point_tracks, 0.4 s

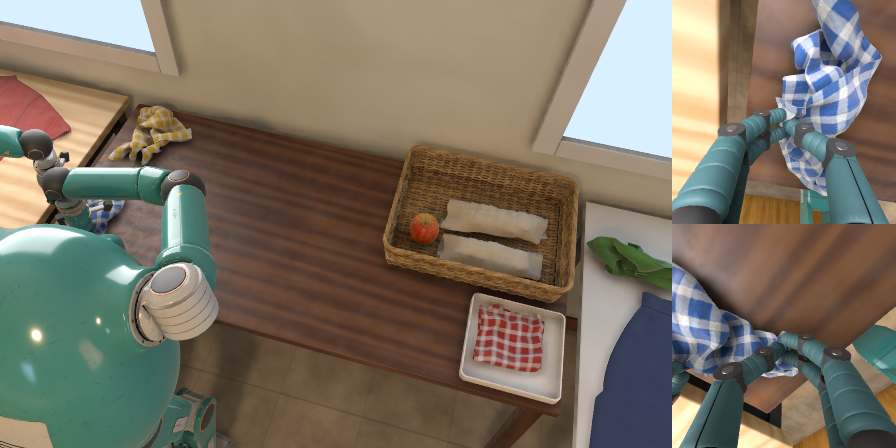R -618 46 1476, -2 58 81, 45 73 -51, 0, tips 0 -8 146, 12 5 146, -12 5 147. L -702 -47 1538, -2 58 81, 99 10 -5, 0, tips 0 9 145, 12 -5 147, -12 -5 147. Base. Camera 2050, 2 -58 -81
0: (76.1, 212.9, 1.378)
1: (91.5, 238.0, 1.481)
2: (93.4, 243.8, 1.471)
3: (0.000, -0.008, 0.146)
4: (0.012, 0.005, 0.146)
5: (-0.012, 0.005, 0.147)
10: (53.4, 175.8, 1.440)
11: (74.2, 205.5, 1.537)
12: (66.9, 204.8, 1.538)
13: (0.000, 0.009, 0.145)
14: (0.012, -0.005, 0.147)
15: (-0.012, -0.005, 0.147)
base: (0.000, 0.000, 0.000)

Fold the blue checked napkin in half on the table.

0: (83.0, 202.5, 1.352)
1: (98.6, 228.4, 1.456)
2: (99.9, 234.7, 1.445)
3: (0.000, 0.000, 0.143)
4: (0.012, 0.001, 0.144)
5: (-0.012, 0.000, 0.144)
10: (51.4, 166.2, 1.412)
11: (73.0, 196.5, 1.510)
12: (65.2, 196.8, 1.510)
13: (0.000, 0.001, 0.142)
14: (0.012, 0.001, 0.144)
15: (-0.012, 0.001, 0.144)
